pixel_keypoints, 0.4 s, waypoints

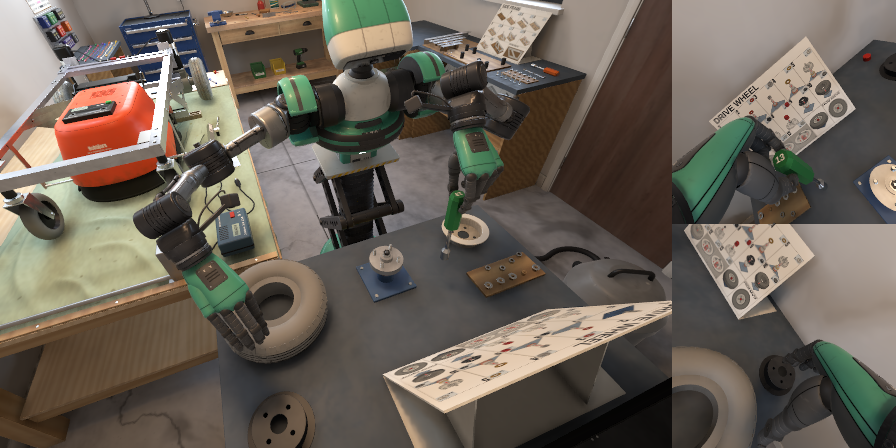R -166 164 571, 7 72 69, 73 43 -53, 96, tips 15 -10 124, 21 99 126, 4 104 126, -12 104 122, -28 102 103. L 242 -44 620, 2 75 66, -21 -65 73, 13, tips 15 -28 124, 15 -67 125, 7 -45 62, -10 -43 56, -22 -42 51. Base. Camera 690, -7 -72 -69

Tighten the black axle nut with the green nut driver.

R388573500390606503429664498t500499500i500504498m500500500r500500500l500500500 L588359500574441491578449507t502485496i502514496m500500500r500500500l500500500 B500500500
